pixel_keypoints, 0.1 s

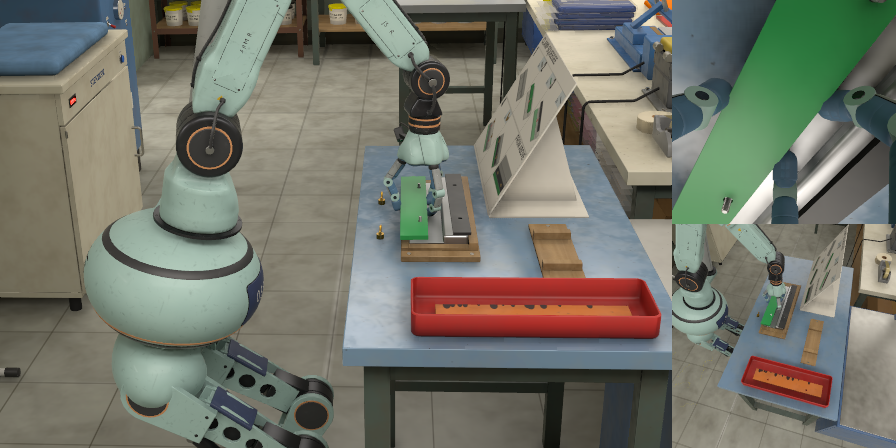R 163 -38 1930, 0 92 40, 100 2 -5, 55, tips 0 -44 147, 27 17 145, -27 16 144. Base. Camera 758, -2 -92 -39

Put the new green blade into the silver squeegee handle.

R586384501562470501604473501t500497500i503502500m497502500 B500500500
